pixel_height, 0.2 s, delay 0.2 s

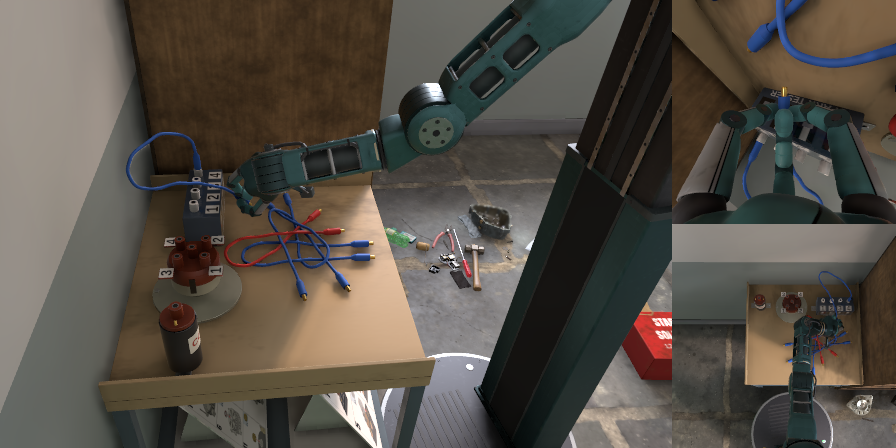R -162 645 903, -53 74 41, -50 11 -86, 10, tips 0 -14 154, 11 6 148, 12 -7 130. Base. Camera 705, 3 62 79, 100 -5 0

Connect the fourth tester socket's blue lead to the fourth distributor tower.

R234179119496497518497t500524486i479488484m500500500 B500500500
